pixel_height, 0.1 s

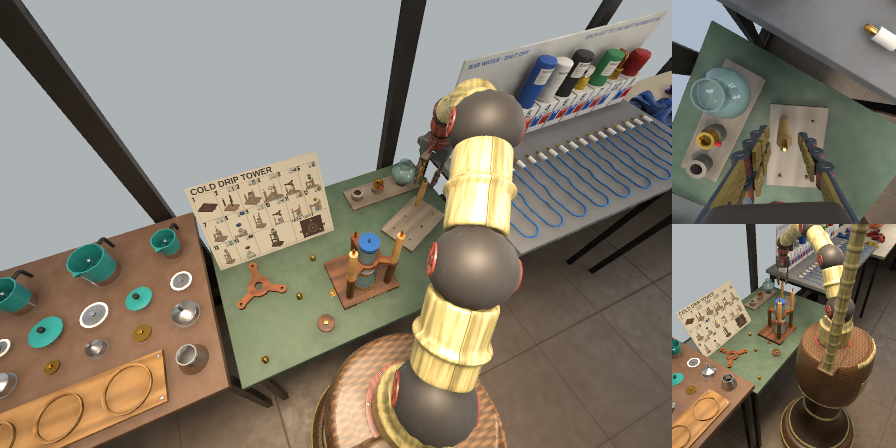R 315 805 748, 0 100 -1, 81 -1 -59, 40. Base. Head -23 55. Camera 962, 0 82 57, 100 0 0

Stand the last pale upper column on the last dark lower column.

R423185128500500500500 B500500500
